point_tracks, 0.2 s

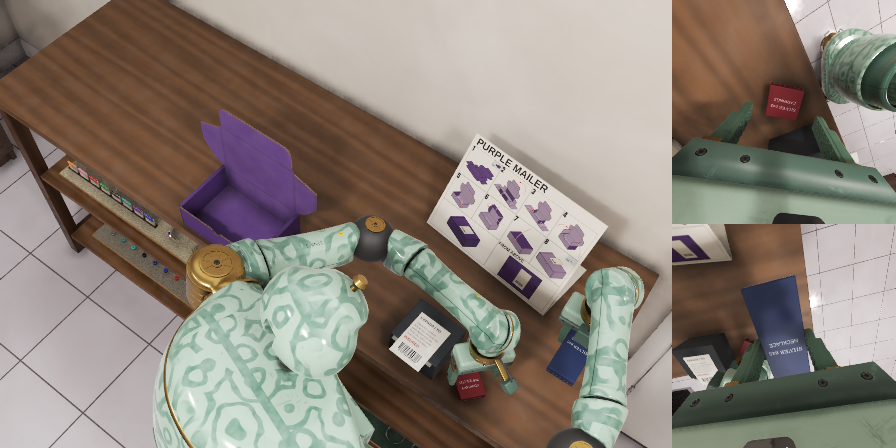R 462 230 1404, -1 57 82, 80 50 -33, 54. L 283 308 1514, -2 56 83, -98 15 -13, 84. Base. Camera 1493, 2 -56 -83
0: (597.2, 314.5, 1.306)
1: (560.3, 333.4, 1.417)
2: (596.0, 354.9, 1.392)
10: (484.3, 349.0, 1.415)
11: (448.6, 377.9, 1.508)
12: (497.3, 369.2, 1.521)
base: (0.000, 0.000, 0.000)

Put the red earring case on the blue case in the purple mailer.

0: (597.5, 314.6, 1.306)
1: (562.9, 334.9, 1.415)
2: (593.8, 353.5, 1.394)
10: (481.2, 359.9, 1.445)
11: (446.5, 387.9, 1.537)
12: (494.1, 378.6, 1.551)
